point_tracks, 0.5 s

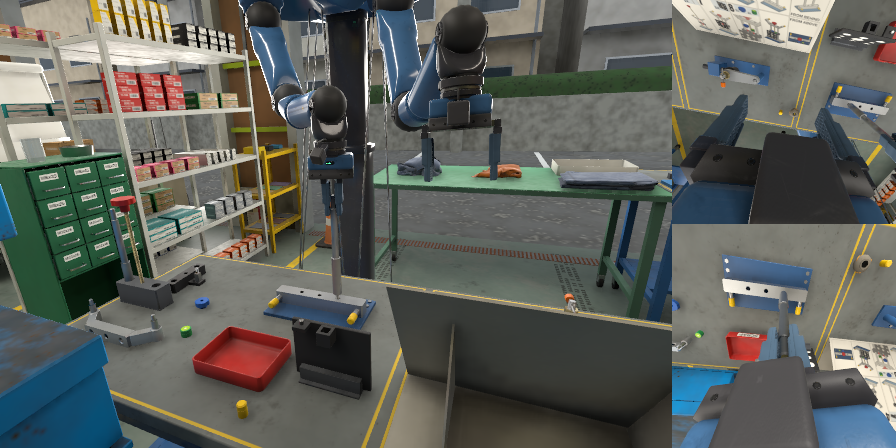R -6 -33 813, 5 95 32, 100 -2 -9, 15. L 211 -86 617, 6 98 19, -91 -3 40, 94. Base. Camera 1231, -4 -95 -31
0: (329.8, 154.4, 0.775)
1: (324.7, 208.4, 0.815)
2: (340.3, 208.1, 0.812)
10: (459.6, 99.0, 0.594)
11: (425.0, 173.6, 0.640)
12: (495.5, 171.5, 0.594)
base: (0.000, 0.000, 0.000)

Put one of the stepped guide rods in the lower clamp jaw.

0: (330.2, 156.8, 0.777)
1: (328.5, 210.5, 0.816)
2: (337.3, 210.3, 0.814)
10: (459.5, 98.8, 0.595)
11: (425.0, 173.4, 0.640)
12: (495.5, 171.3, 0.594)
